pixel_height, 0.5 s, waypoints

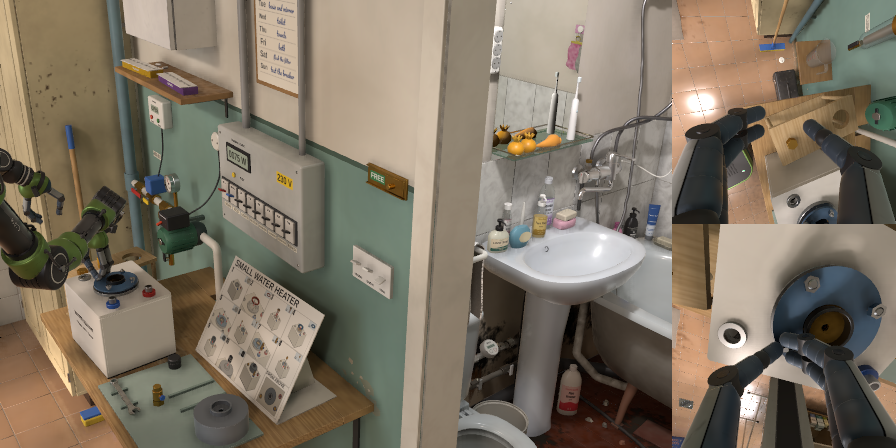R -662 972 1865, 1 100 -1, 90 -1 -44, 0, tips 0 -10 145, 12 4 145, -12 8 146. L -867 886 2089, 11 94 33, 91 -22 35, 42, tips 0 30 146, 12 -28 146, -12 -29 147. Base. Camera 1207, 0 40 92, 100 -1 0

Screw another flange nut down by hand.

R097272237501610500500t500499500i500505502m500501501 L048213322500500500501t500500499i500500500m500500500 B500500500
